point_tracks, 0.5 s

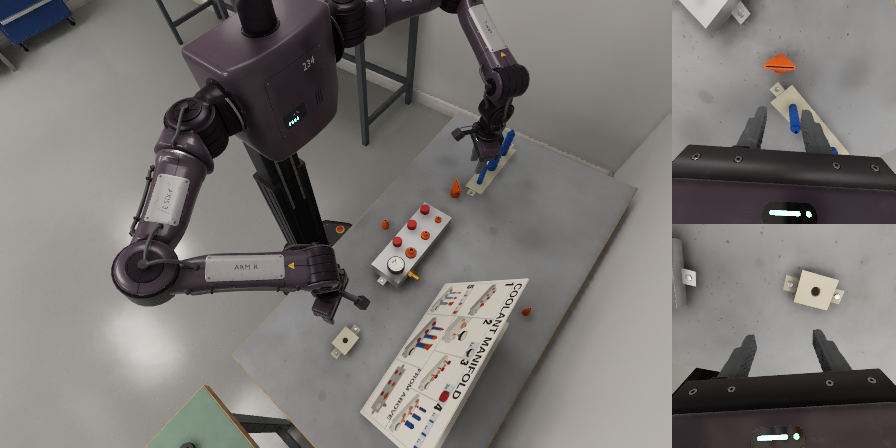R -1 216 898, 12 51 85, -38 82 -44, 68. L 430 -184 1048, 12 51 85, -6 -85 52, 41. Base. Camera 1848, -12 -51 -85
0: (328.4, 289.8, 0.796)
1: (341.0, 290.6, 0.918)
2: (328.3, 321.5, 0.879)
10: (486.0, 133.7, 0.945)
11: (473.3, 155.1, 1.063)
12: (478.7, 170.2, 1.032)
base: (0.000, 0.000, 0.000)

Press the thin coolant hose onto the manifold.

0: (328.5, 289.7, 0.797)
1: (341.0, 290.6, 0.918)
2: (328.3, 321.5, 0.879)
10: (499.7, 125.4, 0.956)
11: (485.8, 147.4, 1.074)
12: (491.5, 162.2, 1.042)
